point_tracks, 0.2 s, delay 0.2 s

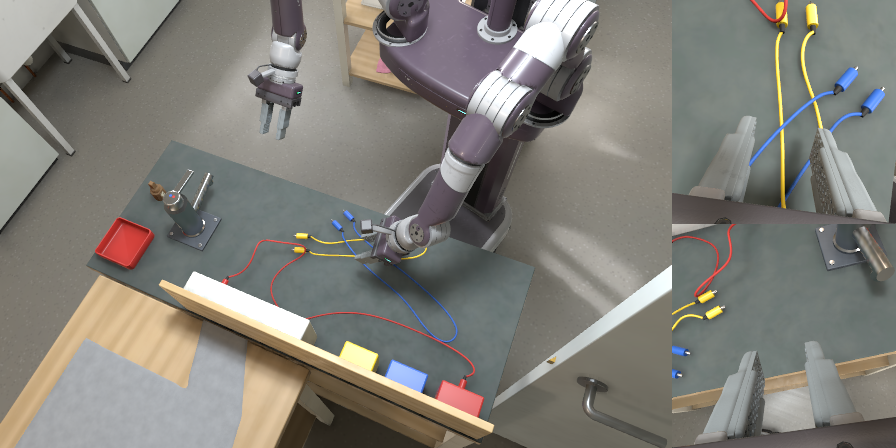R -151 -221 1221, -22 87 45, -89 -37 28, 34. L 68 56 1189, -51 21 83, 29 -87 40, 45. Base. Camera 1163, -9 -44 -89
0: (280.2, 80.1, 1.167)
1: (281.5, 133.7, 1.213)
2: (262.1, 126.5, 1.228)
10: (396.0, 237.8, 1.090)
11: (368.1, 235.1, 1.202)
12: (360.6, 259.8, 1.177)
base: (0.000, 0.000, 0.000)

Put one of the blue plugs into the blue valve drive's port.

0: (280.1, 80.2, 1.167)
1: (281.5, 133.8, 1.213)
2: (262.1, 126.6, 1.228)
10: (371.9, 226.1, 1.117)
11: (354.5, 218.4, 1.236)
12: (339.5, 239.1, 1.215)
